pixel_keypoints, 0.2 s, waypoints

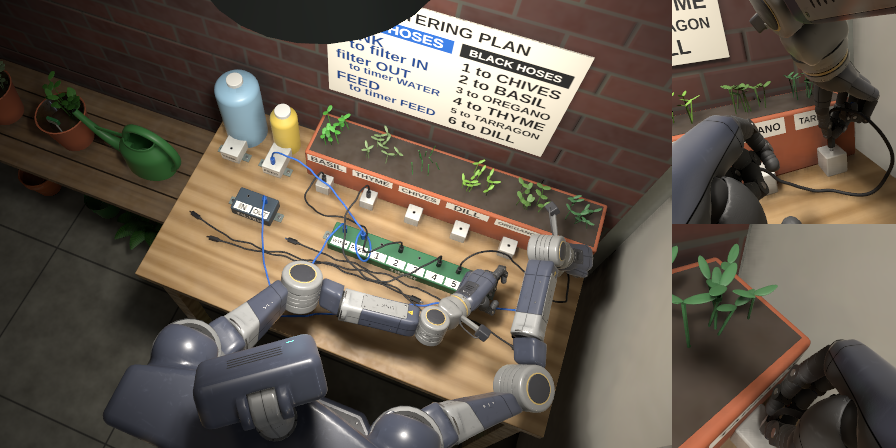R 570 85 1539, -1 19 98, 100 4 0, 0, tips 16 39 124, 23 55 125, 6 48 123, -10 41 61, -21 40 55. L 396 164 1472, 67 21 71, -33 94 3, 26, tips 16 -19 106, 16 -75 108, 6 -44 74, -10 -40 66, -21 -39 60. Base. Camera 2372, -2 -42 -91

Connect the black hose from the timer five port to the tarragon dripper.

R743541506720551505728551505t500505498i500498500m500501500r500500500l500500500 L638590500660616501667585500t500500500i500500500m500500500r500500500l500500500 B500500500
